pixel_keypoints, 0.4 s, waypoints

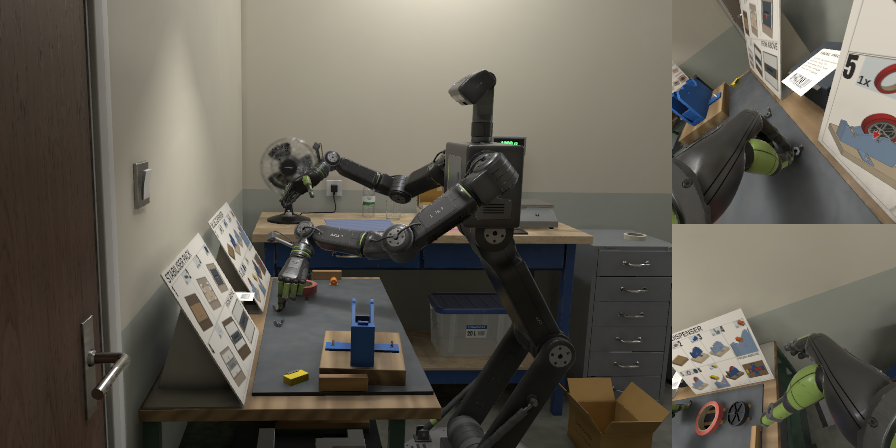R -142 -95 2268, -10 72 -69, -94 16 30, 96, tips 15 -12 123, 21 106 124, 4 106 125, -13 107 122, -28 104 102. L -153 227 1765, -19 98 11, 15 -8 98, 0, tips 15 -40 124, 16 -55 126, 6 -43 74, -10 -40 66, -22 -39 60. Base. Camera 556, 2 -99 -17

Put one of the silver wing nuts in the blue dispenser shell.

R465427500t500500500 L453556500t501493498i501507498m500500495r500500496l500500496 B500500500
